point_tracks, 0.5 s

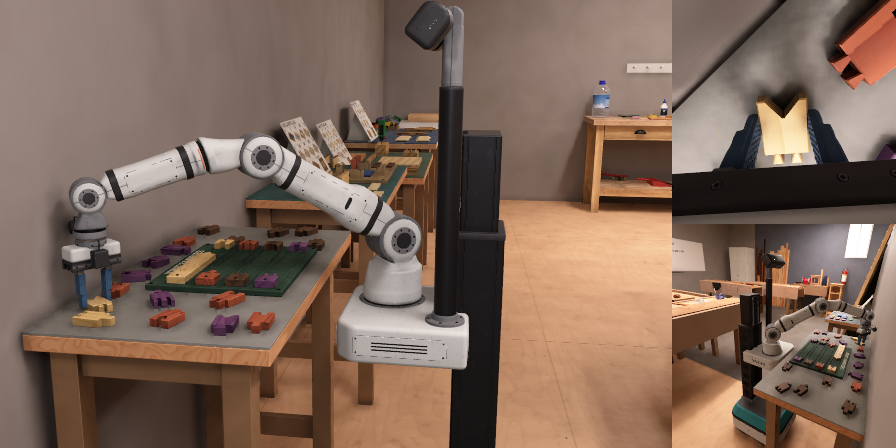R -514 160 1577, 0 98 21, 70 -15 69, 43. Base. Camera 505, 0 -98 -21
0: (90.1, 243.2, 1.552)
1: (80.0, 301.1, 1.555)
2: (107.5, 294.6, 1.599)
base: (0.000, 0.000, 0.000)

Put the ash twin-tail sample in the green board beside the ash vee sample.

0: (102.8, 216.3, 1.579)
1: (96.6, 273.4, 1.581)
2: (116.1, 267.8, 1.625)
